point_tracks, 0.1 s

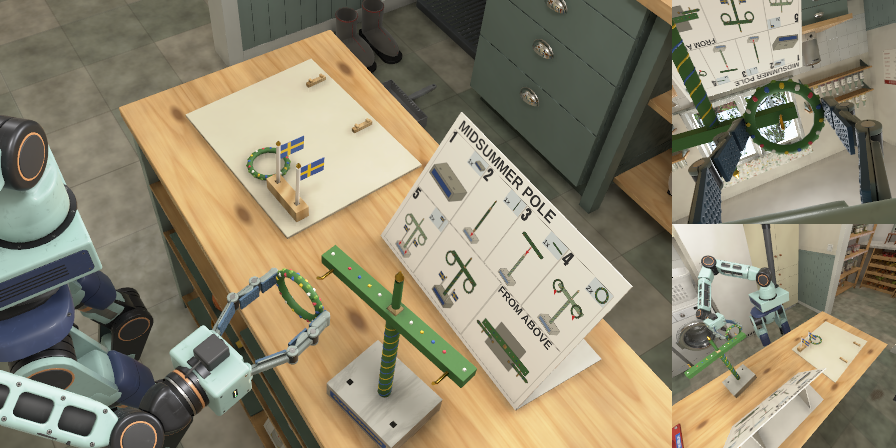R -60 110 1053, 69 -55 47, -72 -55 42, 90. Base. Camera 1168, 1 -62 -79
0: (228.6, 354.0, 0.997)
1: (320.6, 324.2, 1.030)
2: (266.3, 277.8, 1.076)
base: (0.000, 0.000, 0.000)

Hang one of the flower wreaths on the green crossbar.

0: (233.6, 352.5, 0.999)
1: (324.9, 323.6, 1.028)
2: (275.9, 278.1, 1.073)
